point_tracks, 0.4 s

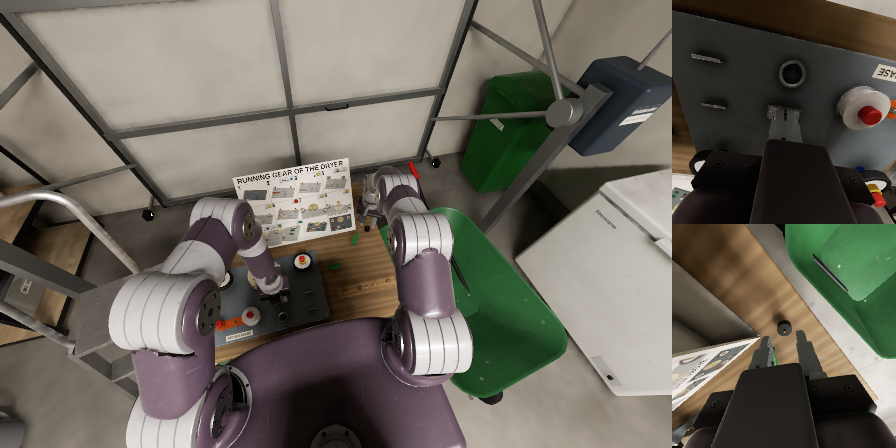R 129 -6 1025, 0 57 82, 96 23 -16, 35. L -192 253 865, -1 58 82, -97 20 -15, 2. Base. Camera 893, 0 -58 -82
0: (370.2, 202.5, 0.927)
1: (360.3, 220.0, 1.030)
2: (373.6, 223.1, 1.021)
10: (271.7, 284.0, 0.767)
11: (275.4, 298.1, 0.863)
12: (281.9, 296.5, 0.866)
base: (0.000, 0.000, 0.000)

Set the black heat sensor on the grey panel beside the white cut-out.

0: (370.3, 205.8, 0.946)
1: (360.3, 222.6, 1.049)
2: (373.4, 225.7, 1.040)
10: (271.8, 284.0, 0.768)
11: (274.8, 298.2, 0.865)
12: (282.4, 296.4, 0.869)
